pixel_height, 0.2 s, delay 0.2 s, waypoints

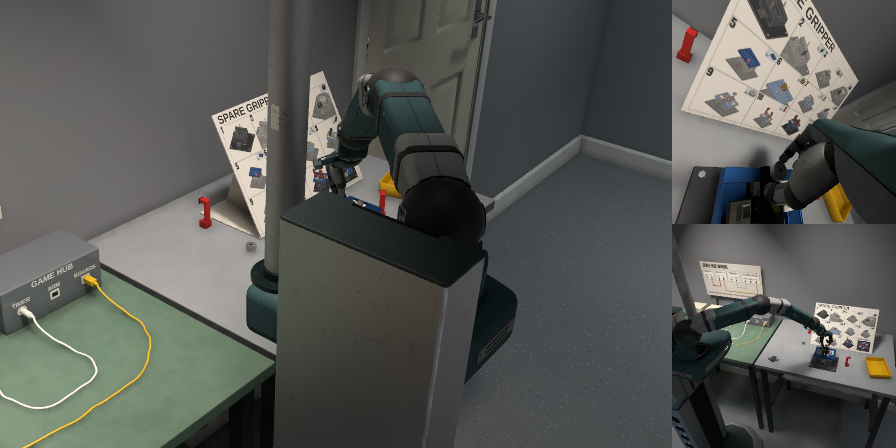R 57 908 1762, 11 99 3, -29 0 96, 21, tips 15 22 124, 15 72 125, 6 44 74. Base. Camera 1017, 3 49 87, 100 -6 0

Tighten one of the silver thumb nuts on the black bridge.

R336195108509472480501t501500500i500500500m500500500 B500500500
